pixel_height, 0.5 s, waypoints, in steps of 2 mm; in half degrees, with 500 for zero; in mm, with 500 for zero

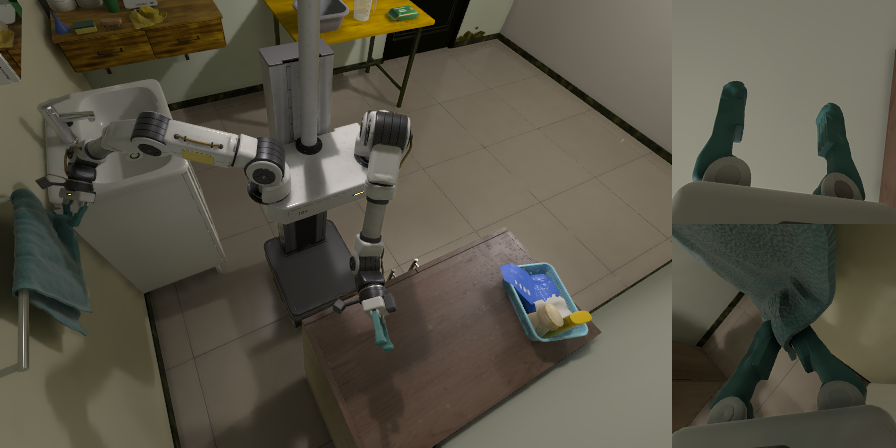R -704 830 532, -14 54 -83, -97 10 23, 2. L 156 729 187, 16 0 -99, 40 91 7, 57. Camera 1741, 6 83 56, 100 -7 0

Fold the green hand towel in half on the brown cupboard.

R079207496488501469498 L346337507496527468500
